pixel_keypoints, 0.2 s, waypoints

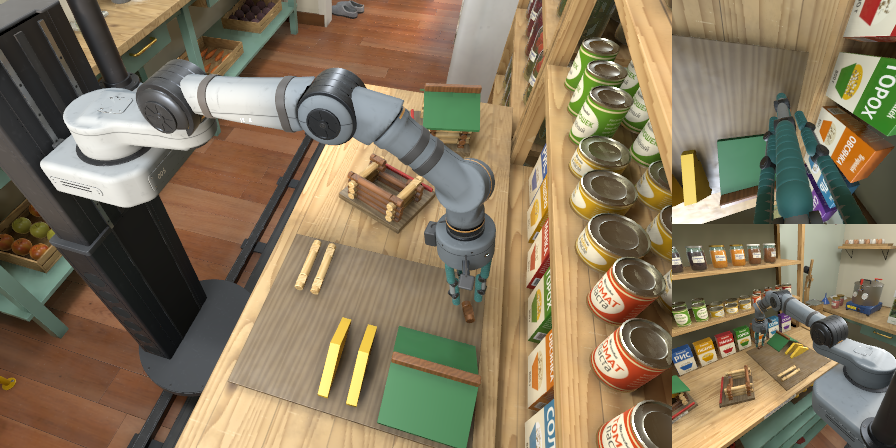R 267 140 860, 22 68 70, 83 -51 23, 35. Base. Camera 814, -1 -65 -76

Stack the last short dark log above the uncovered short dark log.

R628555507619619506639597506 B500500500
